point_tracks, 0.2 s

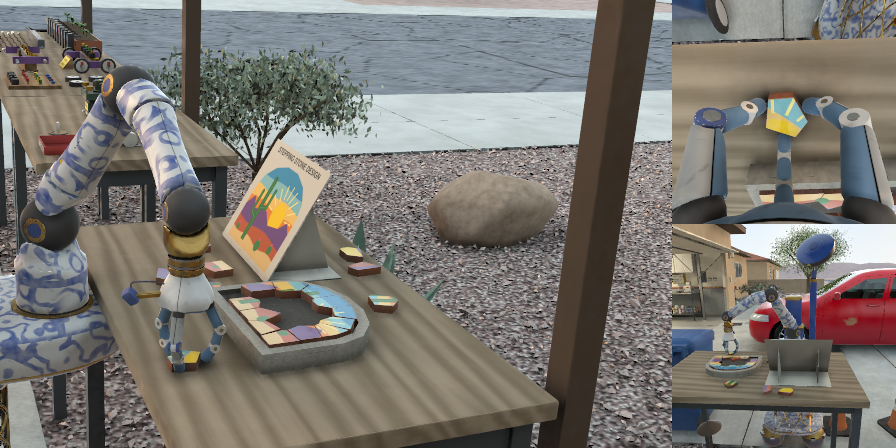R -249 218 1567, -6 95 30, 15 -29 95, 49, tips 0 -32 147, 28 16 147, -29 17 147. Base. Camera 709, 6 -95 -30
0: (185.0, 287.2, 1.531)
1: (178.1, 363.9, 1.534)
2: (190.5, 346.5, 1.600)
3: (0.000, -0.032, 0.147)
4: (0.028, 0.016, 0.147)
5: (-0.029, 0.017, 0.147)
base: (0.000, 0.000, 0.000)

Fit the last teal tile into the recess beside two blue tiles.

0: (184.9, 287.1, 1.532)
1: (178.9, 362.6, 1.539)
2: (189.7, 347.4, 1.596)
3: (0.000, -0.027, 0.147)
4: (0.023, 0.013, 0.147)
5: (-0.025, 0.014, 0.147)
